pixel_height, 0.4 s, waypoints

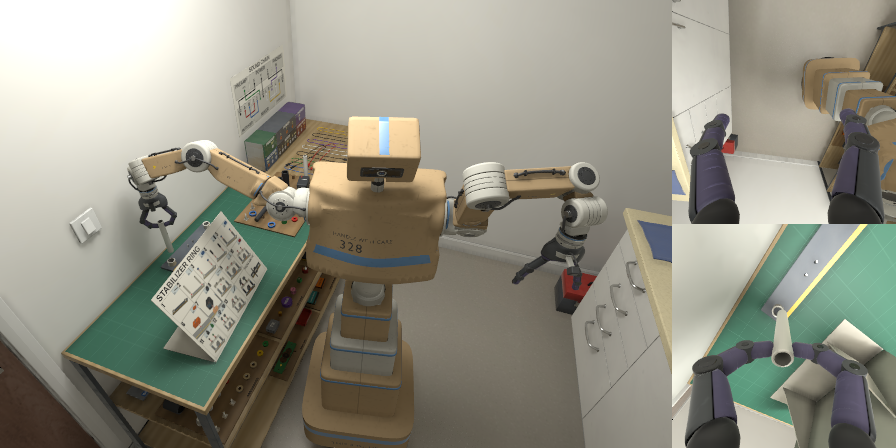R -632 964 1113, 3 100 0, 96 -2 29, 15, tips 0 -18 129, 0 14 130. L 553 780 689, 0 100 0, -99 0 13, 126, tips 0 75 146, 0 -74 147. Base. Camera 1164, 1 65 76, 100 -1 0

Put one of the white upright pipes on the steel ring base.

R161233171500505501485t500513492i500480488 L546282384500500500500
